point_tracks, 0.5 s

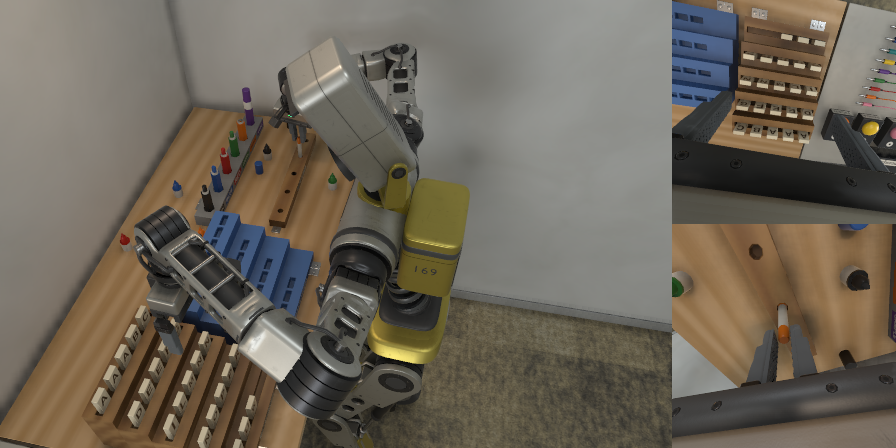R -108 -253 1650, 5 57 82, -93 -27 25, 16. L -238 152 936, 0 67 74, -26 72 -65, 110. Base. Camera 1159, 0 -67 -74
0: (293.4, 105.6, 1.551)
1: (303.7, 137.5, 1.645)
2: (292.4, 134.6, 1.654)
10: (175.5, 271.3, 0.847)
11: (173.2, 349.3, 0.894)
12: (206.6, 284.3, 0.978)
base: (0.000, 0.000, 0.000)

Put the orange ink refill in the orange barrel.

0: (292.6, 97.4, 1.532)
1: (301.6, 129.7, 1.627)
2: (293.1, 127.6, 1.633)
10: (175.5, 271.3, 0.847)
11: (173.2, 349.4, 0.894)
12: (206.6, 284.3, 0.978)
